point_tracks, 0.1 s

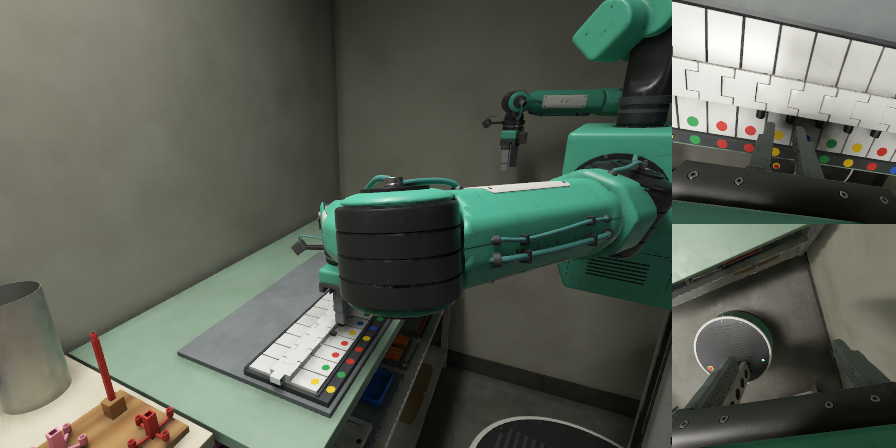R 598 -202 1207, 4 95 30, 61 -26 75, 110. L 17 187 725, 4 95 31, 46 -29 84, 21. Base. Camera 465, -4 -95 -30
0: (511.5, 129.0, 1.170)
1: (502.8, 167.5, 1.158)
2: (511.9, 162.3, 1.255)
10: (341.1, 259.7, 0.688)
11: (347.2, 307.8, 0.742)
12: (338.4, 317.8, 0.708)
base: (0.000, 0.000, 0.000)

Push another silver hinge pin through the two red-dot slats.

0: (511.2, 129.2, 1.172)
1: (502.5, 167.6, 1.160)
2: (511.6, 162.5, 1.257)
10: (357.4, 250.1, 0.735)
11: (362.1, 296.0, 0.789)
12: (354.6, 304.9, 0.754)
